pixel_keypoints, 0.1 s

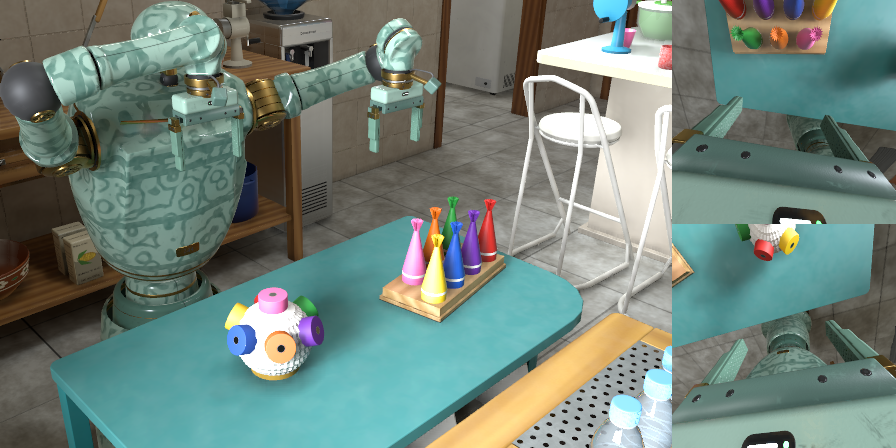R -233 -125 1340, 0 91 42, -77 27 -58, 110. L 127 -179 1557, 0 91 42, -77 27 -58, 110. Base. Camera 803, 0 -91 -42

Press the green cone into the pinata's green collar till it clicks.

R369303500403387500342409500 L560292500535383500579365500 B507510473
